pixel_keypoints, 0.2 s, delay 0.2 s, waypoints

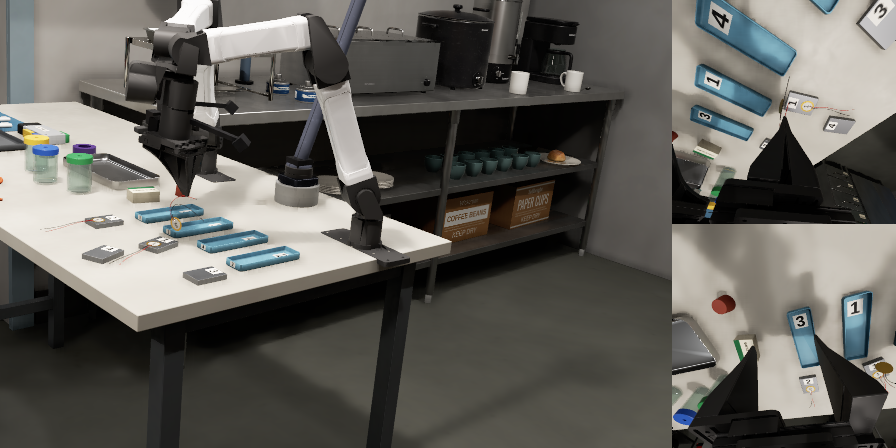R -306 -129 1771, -10 94 34, 63 32 -71, 75. L -271 -62 1554, -21 92 34, -44 22 -87, 0. Camera 527, 10 -95 -29

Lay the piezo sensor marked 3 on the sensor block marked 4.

R355321500 L330354470307452455314452456
